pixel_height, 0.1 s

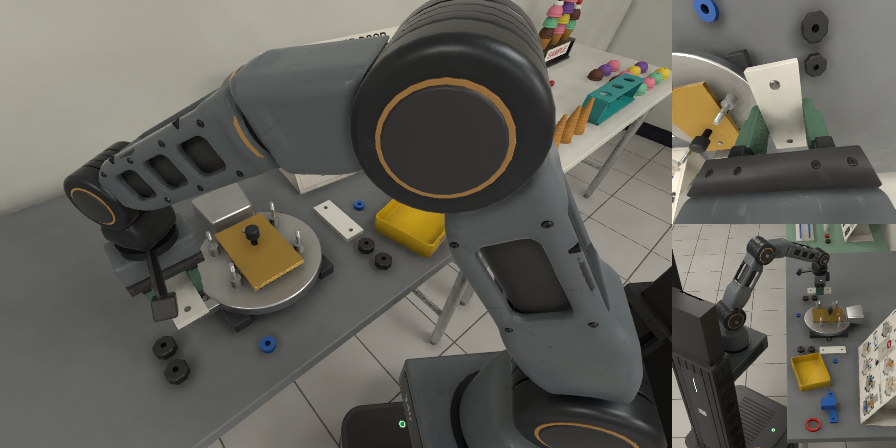R -224 425 288, 0 100 1, -78 0 -62, 43. Base. Camera 529, 1 71 70, 100 -2 0

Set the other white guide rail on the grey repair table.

R153321081500500501490
